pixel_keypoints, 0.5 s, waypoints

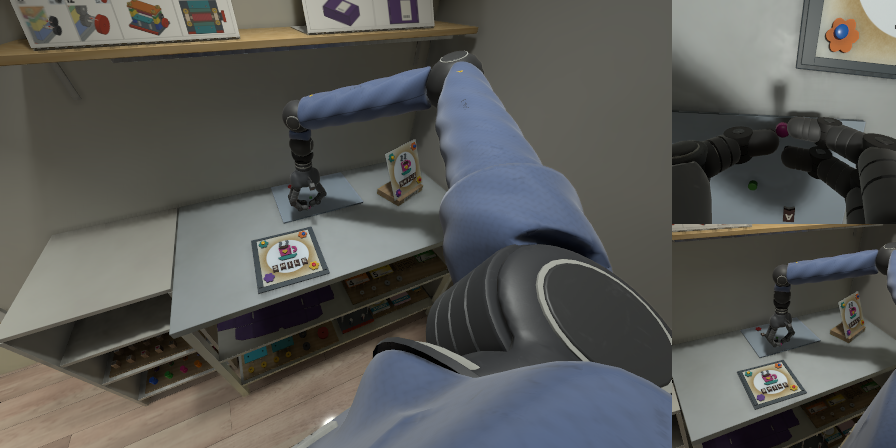R -113 -72 1005, 0 72 69, -93 26 -26, 4, tips 0 -16 159, 15 12 161, -15 8 159. Camera 1498, 0 -72 -69

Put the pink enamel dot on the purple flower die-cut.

R447477363453516373450517375t500502499i500496498m500500500
